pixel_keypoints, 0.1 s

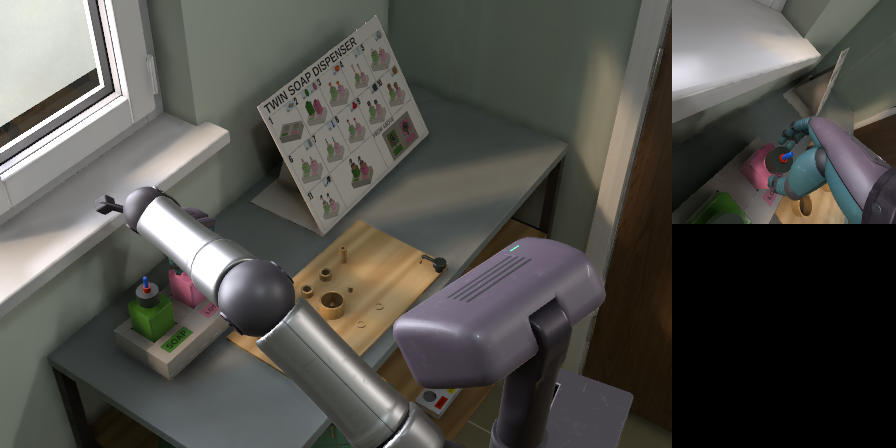R -268 57 1750, 1 74 67, 34 -64 69, 49, tips 15 15 125, 24 78 125, 6 78 125, -10 42 59, -21 40 53. Base. Camera 1354, -1 -74 -67

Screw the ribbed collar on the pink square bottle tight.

R343471500342567499359526501t500500500i500501500m500501500r500499502l500499504 B500500500
